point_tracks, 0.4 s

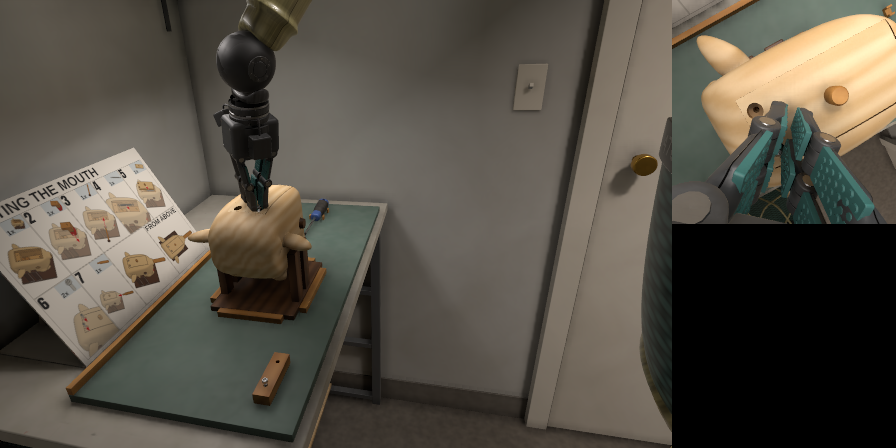R -147 -51 777, -6 82 57, 85 -26 46, 8. Base. Camera 1329, -4 -91 -42
0: (249.5, 131.4, 0.708)
1: (245.9, 196.1, 0.770)
2: (260.3, 192.6, 0.783)
base: (0.000, 0.000, 0.000)

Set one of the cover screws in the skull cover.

0: (248.8, 131.3, 0.708)
1: (242.6, 196.7, 0.768)
2: (262.4, 191.8, 0.785)
